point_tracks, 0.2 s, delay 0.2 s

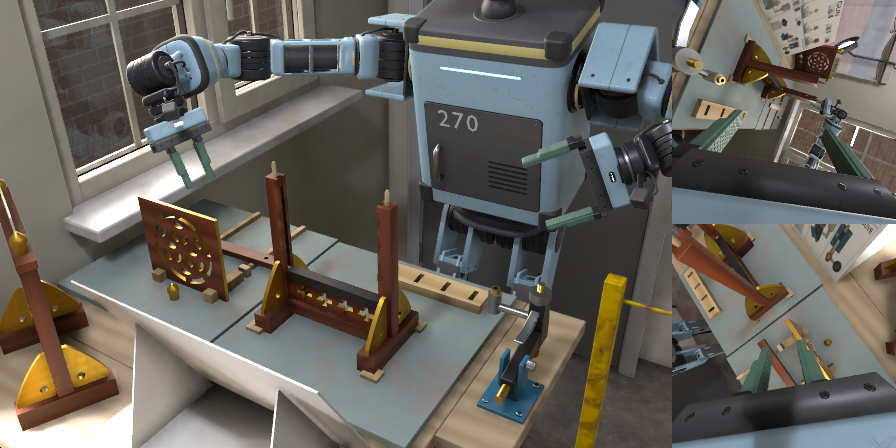R -262 -89 1308, 36 90 23, -82 43 -39, 35. L 333 -50 1105, -89 31 34, -43 -82 -37, 110. Base. Camera 824, -5 -87 -49
0: (171.5, 117.5, 1.281)
1: (210.5, 170.8, 1.319)
2: (184.7, 182.3, 1.298)
10: (617.6, 166.6, 1.064)
11: (528.0, 157.5, 1.081)
12: (553.9, 224.9, 1.130)
base: (0.000, 0.000, 0.000)

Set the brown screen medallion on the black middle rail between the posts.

0: (149.8, 137.9, 1.312)
1: (187.2, 188.9, 1.360)
2: (166.4, 200.2, 1.322)
10: (617.6, 166.8, 1.064)
11: (528.0, 157.7, 1.081)
12: (553.9, 225.0, 1.130)
